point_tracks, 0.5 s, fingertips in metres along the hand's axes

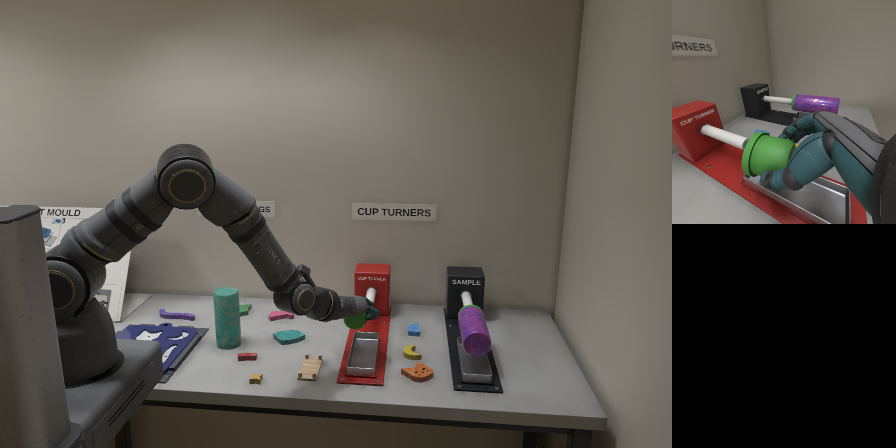R 42 197 1256, 8 43 90, 99 -9 -5, 45, tips 13 10 104, 18 67 105, 4 68 105. Base. Camera 613, -1 -97 -25
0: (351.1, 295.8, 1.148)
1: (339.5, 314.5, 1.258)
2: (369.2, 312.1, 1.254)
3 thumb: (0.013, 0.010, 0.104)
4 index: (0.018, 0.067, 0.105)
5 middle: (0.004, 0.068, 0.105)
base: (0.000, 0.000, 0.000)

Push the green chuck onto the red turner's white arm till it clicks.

0: (361.6, 302.9, 1.167)
1: (353.6, 320.0, 1.277)
2: (376.3, 321.1, 1.271)
3 thumb: (0.014, 0.023, 0.103)
4 index: (0.018, 0.057, 0.104)
5 middle: (0.004, 0.064, 0.104)
